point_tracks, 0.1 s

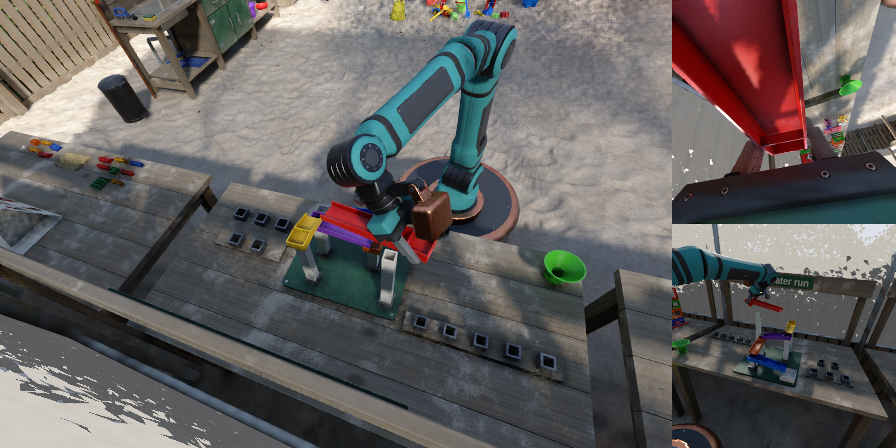R 170 47 621, 60 70 39, 54 -71 45, 50. Camera 893, -11 -58 -81
0: (386.7, 203.4, 0.575)
1: (411.0, 258.9, 0.606)
2: (425.1, 233.4, 0.637)

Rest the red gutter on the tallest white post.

0: (360.2, 206.0, 0.592)
1: (390.9, 253.2, 0.631)
2: (398.4, 231.3, 0.661)
